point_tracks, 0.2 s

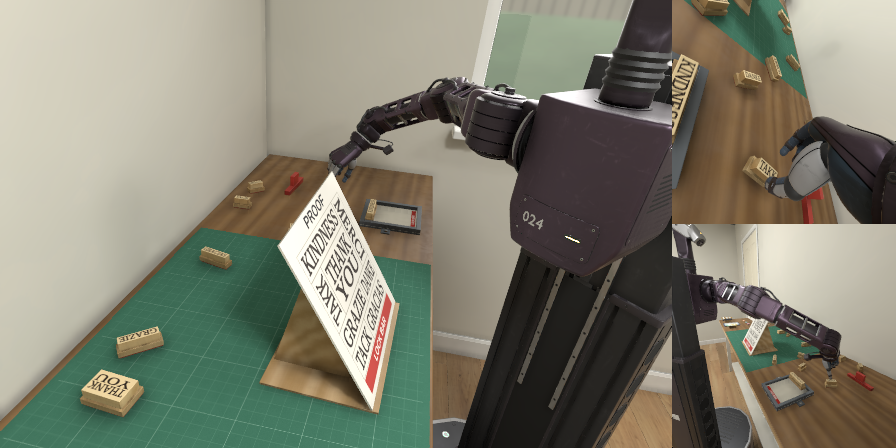R 8 -126 1260, -23 74 63, -77 26 -58, 19, tips 13 17 104, 13 61 105, 5 37 62, -8 34 56, -18 34 48. Base. Camera 1363, 7 -87 -48
0: (348.0, 144.6, 1.184)
1: (342.9, 178.4, 1.272)
2: (332.5, 181.1, 1.249)
3: (0.013, 0.017, 0.104)
4: (0.013, 0.061, 0.105)
5: (0.005, 0.037, 0.062)
6: (-0.008, 0.034, 0.056)
7: (-0.018, 0.034, 0.048)
base: (0.000, 0.000, 0.000)

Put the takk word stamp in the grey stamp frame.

0: (346.8, 146.1, 1.192)
1: (338.5, 177.7, 1.284)
2: (329.0, 180.9, 1.258)
3: (0.013, 0.018, 0.104)
6: (-0.008, 0.034, 0.055)
7: (-0.017, 0.033, 0.050)
